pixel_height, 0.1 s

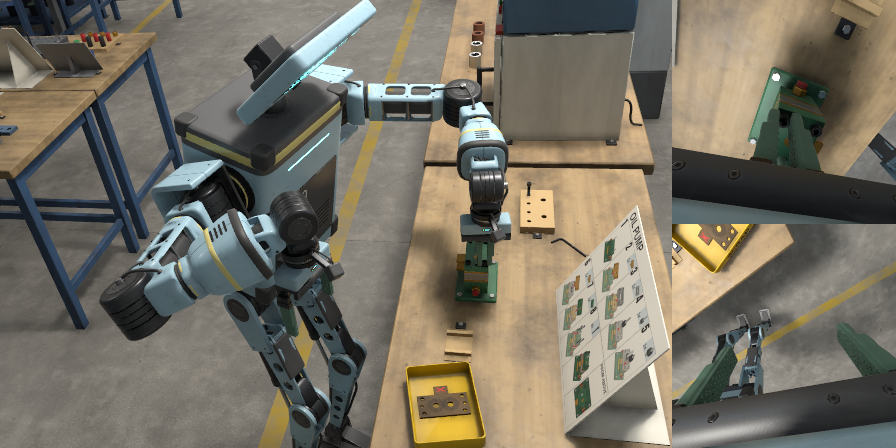R -148 875 943, 0 100 0, -52 0 -85, 110. L 231 1083 1285, -1 100 -1, -100 -1 7, 12. Base. Camera 1196, -7 59 81, 99 11 0

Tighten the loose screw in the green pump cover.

R310307321 L484258112500556499488
